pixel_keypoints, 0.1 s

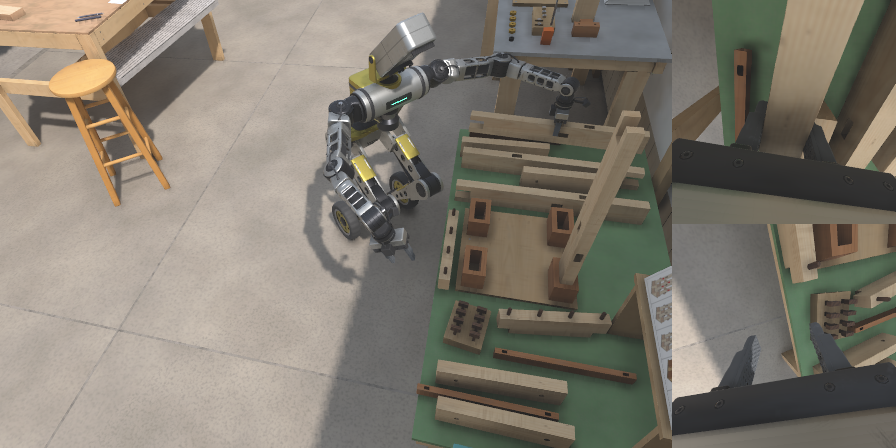R 210 106 1519, 49 58 65, 85 -15 -50, 59. L 934 -399 2024, 10 66 74, -33 72 -60, 38. Base. Camera 1459, -10 -66 -74

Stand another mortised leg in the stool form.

R549517500 L725322499717363501718353497 B500500500
